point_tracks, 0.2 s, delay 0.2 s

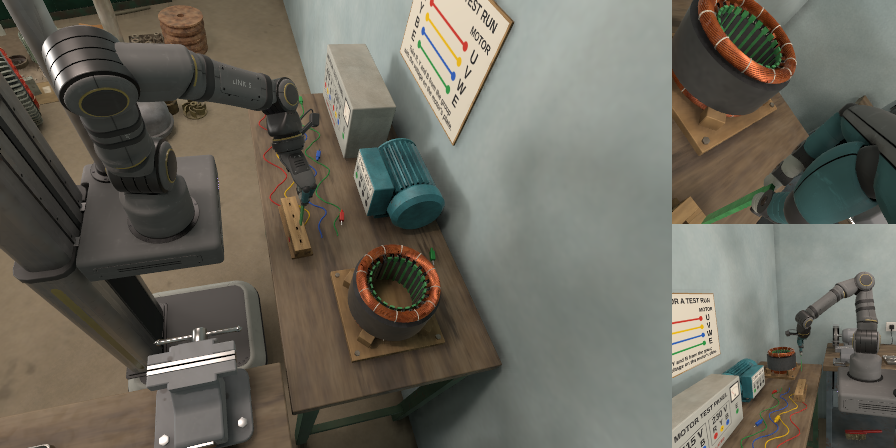R -70 -52 813, -10 60 79, 45 74 -50, 1, tips 14 27 105, 14 45 106, 5 37 58. Base. Camera 1653, 11 -58 -81
0: (304.8, 157.7, 0.717)
1: (300.6, 195.3, 0.818)
2: (304.6, 202.2, 0.807)
3: (0.014, 0.027, 0.105)
4: (0.014, 0.045, 0.106)
5: (0.005, 0.037, 0.058)
base: (0.000, 0.000, 0.000)

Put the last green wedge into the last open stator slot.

0: (313.3, 134.8, 0.668)
1: (307.4, 178.6, 0.767)
2: (314.4, 184.2, 0.760)
3: (0.014, 0.032, 0.104)
4: (0.014, 0.043, 0.104)
5: (0.005, 0.037, 0.059)
